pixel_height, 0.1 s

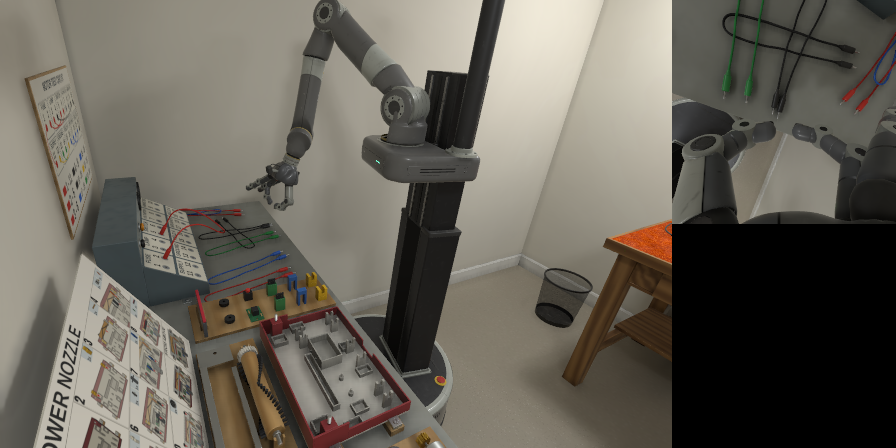R -209 526 1252, -35 93 -14, -72 -17 68, 19, tips 0 -22 158, 30 125 157, 0 20 160, -30 125 157. Base. Camera 609, 3 43 90, 100 -6 0

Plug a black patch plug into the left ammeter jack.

R273206076501499500499t500500500i500500500m500500500r500500500 B500500500
